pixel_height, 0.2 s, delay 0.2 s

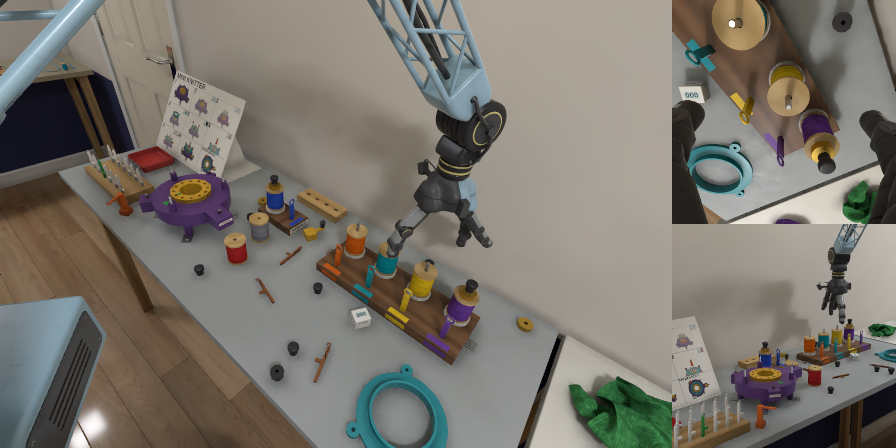R 240 467 529, 2 100 0, 97 -2 26, 143, tips 0 -85 177, 30 121 160, 0 81 179, -30 121 160. Base. Camera 645, 5 63 78, 100 -8 0

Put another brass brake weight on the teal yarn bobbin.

R405234166496487505473t500512500i500504496m500482499r500503497 B500500500
